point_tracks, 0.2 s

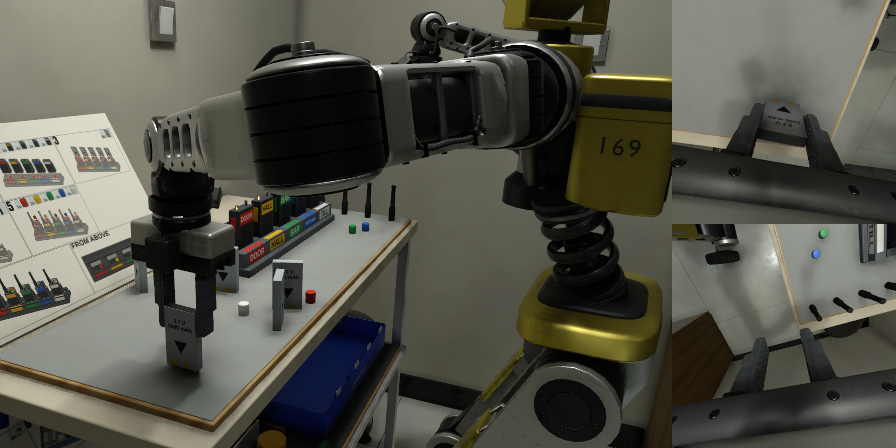R 183 -208 1232, -4 96 28, -91 -15 39, 36. L -178 114 671, -4 96 29, 91 15 -38, 44. Base. Camera 1180, 4 -96 -28
0: (423.6, 70.7, 1.198)
1: (431.5, 128.8, 1.221)
2: (406.5, 126.6, 1.243)
10: (181.1, 221.9, 0.637)
11: (207.5, 324.7, 0.659)
12: (163.6, 313.1, 0.683)
base: (0.000, 0.000, 0.000)

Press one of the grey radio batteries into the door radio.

0: (423.5, 70.8, 1.198)
1: (431.4, 128.9, 1.221)
2: (406.5, 126.7, 1.243)
10: (186.2, 195.1, 0.667)
11: (209.8, 292.1, 0.695)
12: (170.1, 286.3, 0.707)
